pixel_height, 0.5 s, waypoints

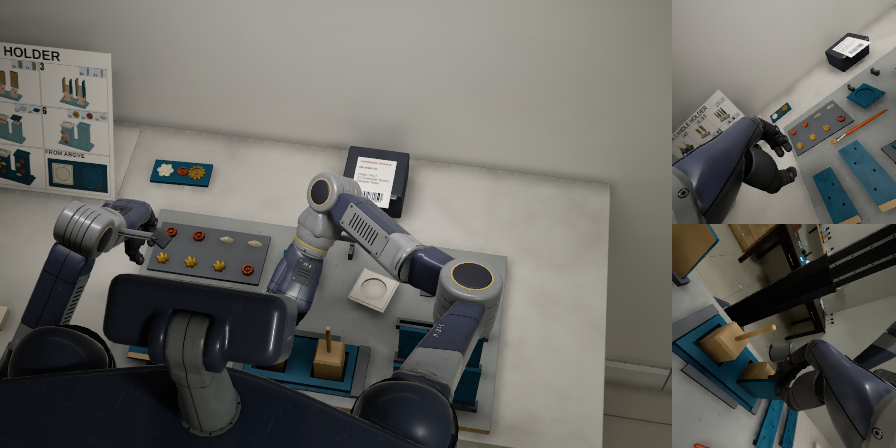R -117 1487 882, -43 90 2, -14 -5 -99, 0, tips 15 38 124, 25 54 125, 6 53 125, -10 42 56, -20 38 54. L -346 1396 958, 1 100 -1, -18 0 -98, 22, tips 15 -28 125, 23 -65 125, 6 -65 125, -10 -40 67, -21 -39 60. Base. Camera 1621, -1 81 58, 100 2 0

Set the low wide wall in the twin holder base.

R281315131499500500499t500507498i499497499m500496498r500500499l500500501 L142248225500500500501t500500500i500500500m500500500r500500499l501500499 B501500500
